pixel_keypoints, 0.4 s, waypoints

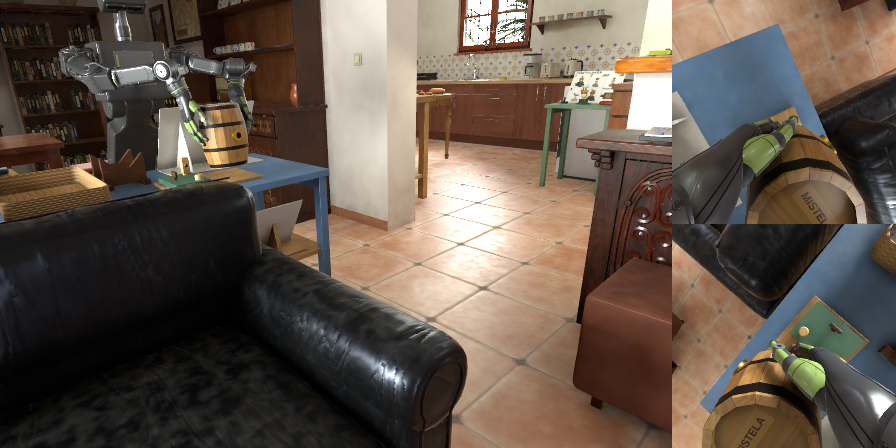R -445 -367 1584, 74 30 60, -22 95 -20, 25, tips 69 87 87, 32 122 115, 6 134 118, -21 125 114, -44 104 100. L -391 -389 1640, -36 76 -55, -51 -65 -56, 25, tips 68 -88 86, 31 -121 115, 6 -134 119, -21 -124 115, -44 -104 100. Base. Camera 1135, -4 -94 -33

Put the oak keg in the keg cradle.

R346312487380324481379334481t500501500i497493503m498468513r504478509l500500501 L405305472386323466392333457t500500500i497505503m498533512r504522509l500500500 B500500500
